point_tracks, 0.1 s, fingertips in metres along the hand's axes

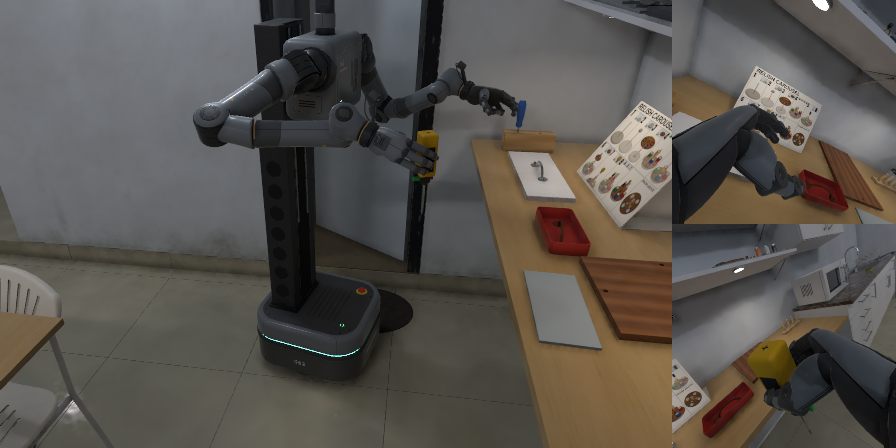R 221 -164 1202, 85 32 42, 28 40 -87, 36, tips 23 19 124, 26 71 125, 6 70 124, -14 68 121. L 526 -359 1566, 18 76 -62, -98 10 -17, 68, tips 17 -4 124, 27 -89 125, 6 -89 125, -13 -40 66. Base. Camera 702, -1 -88 -48
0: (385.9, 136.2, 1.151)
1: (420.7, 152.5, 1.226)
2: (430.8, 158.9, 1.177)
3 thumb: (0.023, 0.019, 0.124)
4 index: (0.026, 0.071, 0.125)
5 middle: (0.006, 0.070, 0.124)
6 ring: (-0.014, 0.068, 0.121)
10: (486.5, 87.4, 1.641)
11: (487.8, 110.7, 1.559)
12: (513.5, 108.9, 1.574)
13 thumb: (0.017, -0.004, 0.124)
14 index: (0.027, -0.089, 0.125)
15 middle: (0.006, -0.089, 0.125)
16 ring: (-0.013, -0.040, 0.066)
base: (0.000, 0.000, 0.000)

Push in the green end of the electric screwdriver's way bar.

0: (386.9, 137.3, 1.147)
1: (422.9, 154.4, 1.215)
2: (430.4, 159.1, 1.180)
3 thumb: (0.025, 0.049, 0.116)
4 index: (0.024, 0.053, 0.120)
5 middle: (0.006, 0.061, 0.121)
6 ring: (-0.014, 0.064, 0.120)
10: (487.1, 87.5, 1.636)
11: (488.3, 111.1, 1.555)
12: (514.0, 109.3, 1.570)
base: (0.039, 0.002, 0.096)
